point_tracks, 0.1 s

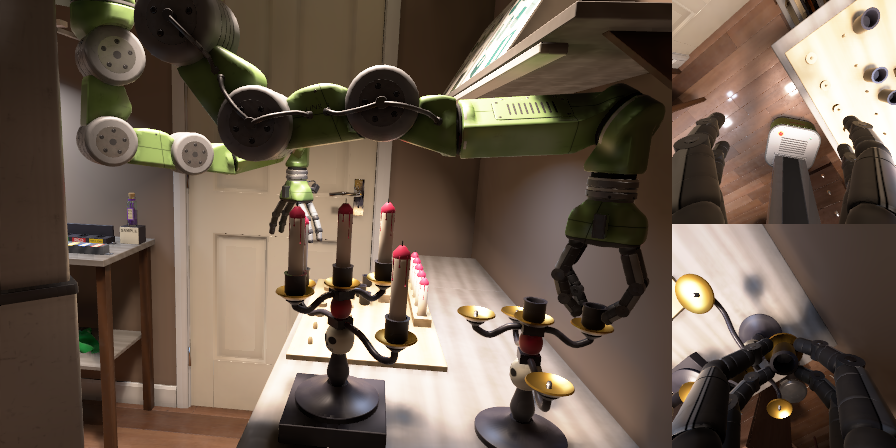R 358 115 642, -4 99 17, 77 14 -62, 22, tips 18 -19 147, 18 19 146, -18 19 147, -18 -19 147. L -114 26 1301, -5 98 17, 77 14 -62, 126, tips 18 74 147, 18 -74 147, -18 -74 147, -18 74 147. Base. Camera 1217, 4 -98 -17
0: (606.0, 220.3, 0.622)
1: (577.6, 302.3, 0.655)
2: (611.3, 309.8, 0.629)
3: (0.018, -0.019, 0.147)
4: (0.018, 0.019, 0.146)
5: (-0.018, 0.019, 0.147)
6: (-0.018, -0.019, 0.147)
10: (295.4, 189.5, 1.280)
11: (313.4, 236.5, 1.255)
12: (276.1, 228.3, 1.346)
13: (0.018, 0.074, 0.147)
14: (0.018, -0.074, 0.147)
15: (-0.018, -0.074, 0.147)
16: (-0.018, 0.074, 0.147)
base: (0.000, 0.000, 0.000)

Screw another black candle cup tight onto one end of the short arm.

0: (606.6, 220.6, 0.621)
1: (578.2, 304.8, 0.645)
2: (611.1, 307.8, 0.638)
4: (0.018, 0.019, 0.147)
5: (-0.018, 0.019, 0.146)
10: (295.4, 189.4, 1.280)
11: (313.4, 236.4, 1.255)
12: (276.1, 228.3, 1.346)
